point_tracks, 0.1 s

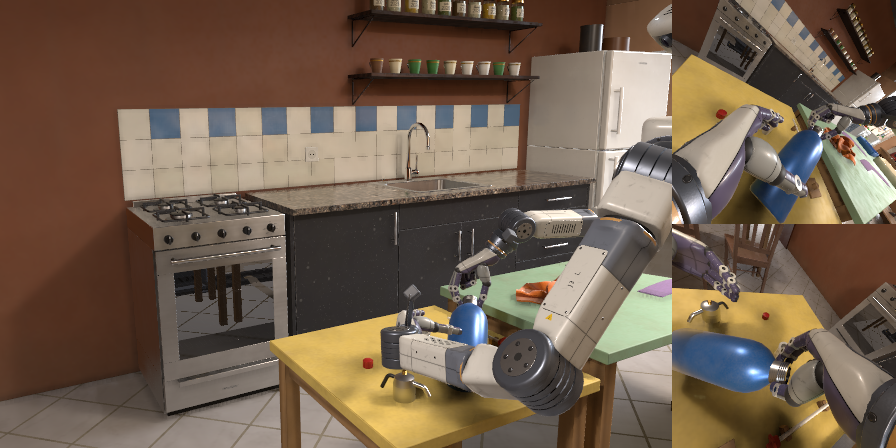R 332 193 1481, -4 100 0, -97 -4 25, 30, tips 15 23 124, 23 68 125, 7 68 125, -10 43 56, -22 42 51. L 223 219 1315, 82 9 57, 55 15 -82, 96, tips 15 12 123, 21 -105 124, 4 -106 125, -13 -107 121, -28 -104 102. Base. Camera 641, -1 -98 -20
0: (470.7, 252.5, 1.481)
1: (479.0, 301.5, 1.474)
2: (458.3, 300.0, 1.487)
3: (0.015, 0.023, 0.124)
4: (0.023, 0.068, 0.125)
5: (0.007, 0.068, 0.125)
6: (-0.010, 0.043, 0.056)
7: (-0.022, 0.042, 0.051)
10: (394.8, 322.3, 1.247)
11: (455.0, 329.9, 1.267)
12: (418.7, 314.7, 1.363)
13: (0.015, 0.012, 0.123)
14: (0.021, -0.105, 0.124)
15: (0.004, -0.106, 0.125)
16: (-0.013, -0.107, 0.121)
17: (-0.028, -0.104, 0.102)
base: (0.000, 0.000, 0.000)

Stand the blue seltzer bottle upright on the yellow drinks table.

0: (470.5, 244.5, 1.447)
1: (476.1, 293.0, 1.460)
2: (461.3, 292.0, 1.469)
3: (0.018, 0.052, 0.115)
4: (0.022, 0.053, 0.121)
5: (0.006, 0.054, 0.120)
7: (-0.021, 0.041, 0.051)
10: (394.8, 322.2, 1.247)
11: (455.1, 329.9, 1.267)
12: (418.8, 314.6, 1.362)
14: (0.021, -0.106, 0.124)
16: (-0.012, -0.106, 0.122)
